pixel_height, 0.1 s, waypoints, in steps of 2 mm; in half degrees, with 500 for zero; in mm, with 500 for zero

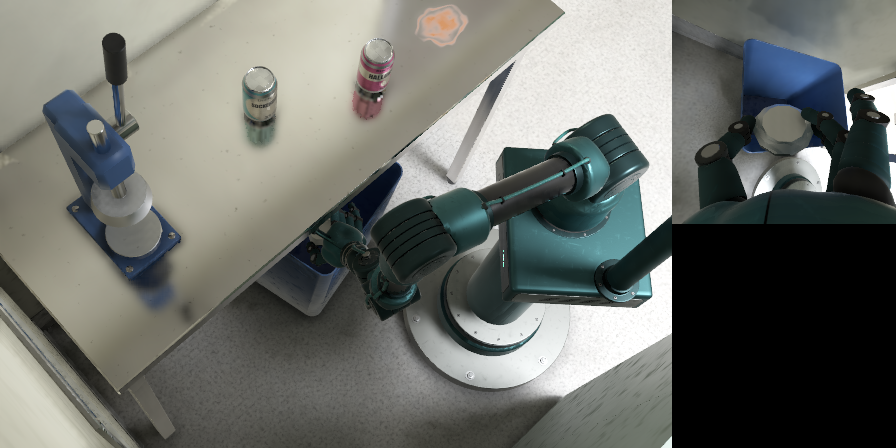R 117 1770 704, -37 69 62, 50 -41 76, 61, tips 0 -45 144, 35 78 145, 12 28 146, -12 41 147, -35 78 145. Camera 2373, 8 92 38, 100 -8 0

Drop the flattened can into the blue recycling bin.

R317208269499500499484t500510499i500500500m500500500r500485498l500500500
